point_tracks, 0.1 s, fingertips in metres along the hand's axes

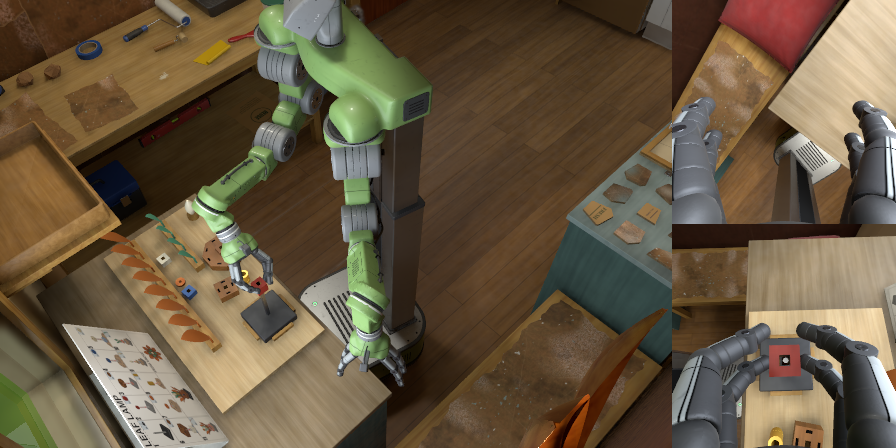R -201 158 1553, 45 83 32, -75 55 -36, 24, tips 18 -20 146, 18 20 146, -18 22 147, -18 -21 147. L 87 355 1420, 7 75 66, -97 -10 22, 126, tips 18 74 147, 18 -74 147, -18 -74 147, -18 74 147. Base. Camera 1540, -6 -60 -80
0: (236.3, 245.4, 1.515)
1: (265.9, 277.8, 1.561)
2: (252.6, 287.5, 1.545)
3 thumb: (0.018, -0.020, 0.146)
4 index: (0.018, 0.020, 0.146)
5 middle: (-0.018, 0.022, 0.147)
6 ring: (-0.018, -0.021, 0.147)
10: (369.0, 338.9, 1.341)
11: (341.4, 364.8, 1.436)
12: (400.6, 374.2, 1.404)
13 thumb: (0.018, 0.074, 0.147)
14 index: (0.018, -0.074, 0.147)
15 middle: (-0.018, -0.074, 0.147)
16 ring: (-0.018, 0.074, 0.147)
base: (0.000, 0.000, 0.000)

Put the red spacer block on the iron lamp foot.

0: (237.0, 247.4, 1.521)
1: (266.5, 279.5, 1.567)
2: (253.1, 289.3, 1.551)
3 thumb: (0.018, -0.020, 0.147)
4 index: (0.018, 0.020, 0.147)
5 middle: (-0.018, 0.007, 0.142)
6 ring: (-0.018, -0.007, 0.142)
10: (369.1, 338.9, 1.341)
11: (341.4, 364.8, 1.436)
12: (400.6, 374.2, 1.404)
